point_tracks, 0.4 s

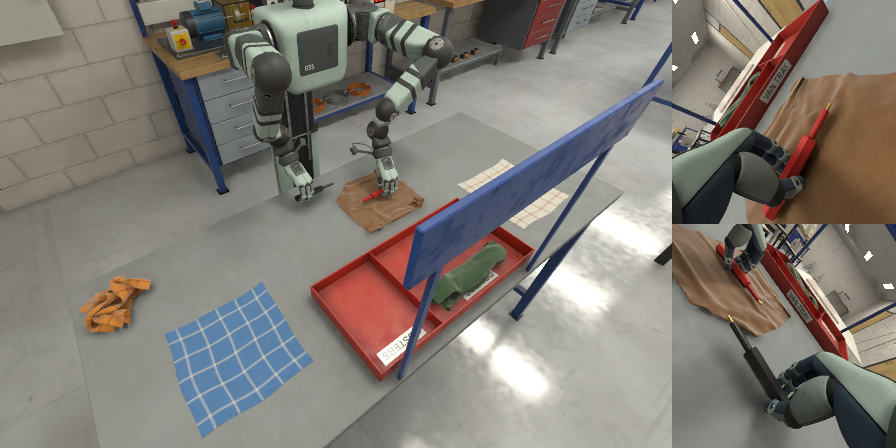R -101 -95 1114, 0 70 72, 65 55 -53, 13, tips 13 26 105, 18 53 105, 3 52 105, -11 50 102. L 159 -111 1151, 0 69 72, -39 -66 64, 12, tips 14 -25 104, 18 -51 106, 3 -49 105, -11 -47 102. Base. Camera 770, -1 -69 -72
0: (301.4, 163.6, 1.027)
1: (301.1, 191.3, 1.122)
2: (307.1, 196.3, 1.105)
3: (0.013, 0.026, 0.105)
4: (0.018, 0.053, 0.105)
5: (0.003, 0.052, 0.105)
6: (-0.011, 0.050, 0.102)
10: (385.9, 160.9, 1.065)
11: (380.0, 187.4, 1.161)
12: (384.5, 193.2, 1.140)
13: (0.014, -0.025, 0.104)
14: (0.018, -0.051, 0.106)
15: (0.003, -0.049, 0.105)
16: (-0.011, -0.047, 0.102)
base: (0.000, 0.000, 0.000)

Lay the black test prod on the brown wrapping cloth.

0: (301.4, 163.5, 1.027)
1: (302.3, 192.2, 1.119)
2: (306.0, 195.3, 1.108)
3: (0.012, 0.046, 0.098)
4: (0.017, 0.040, 0.102)
5: (0.003, 0.048, 0.103)
6: (-0.010, 0.045, 0.100)
10: (385.5, 162.3, 1.070)
11: (380.3, 189.7, 1.162)
12: (383.1, 193.3, 1.149)
13: (0.015, -0.044, 0.098)
14: (0.017, -0.039, 0.101)
15: (0.003, -0.043, 0.103)
16: (-0.010, -0.044, 0.101)
